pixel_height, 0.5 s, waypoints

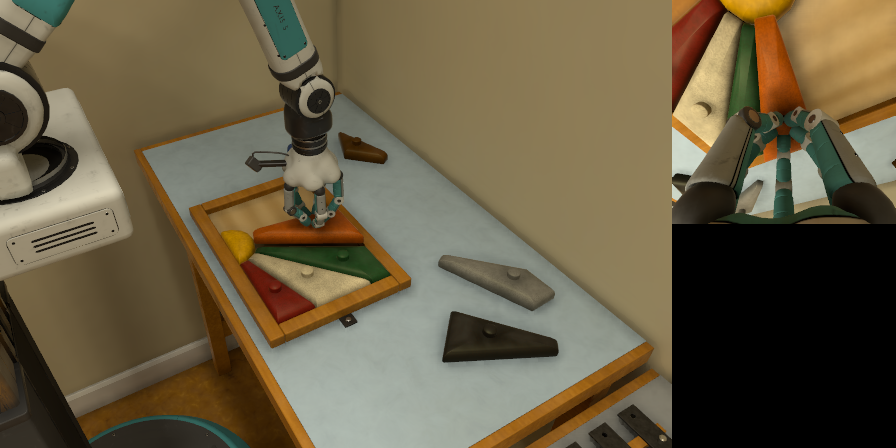R -52 692 842, 0 100 0, 79 0 61, 14, tips 0 -15 146, 14 -5 147, 9 12 147, -10 12 147, -15 -5 146. Base. Camera 763, -1 65 76, 100 2 0

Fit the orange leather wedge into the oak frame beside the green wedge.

R313223051500500500501t500524484i467511474m480471474r521473475l530510476 B500500500
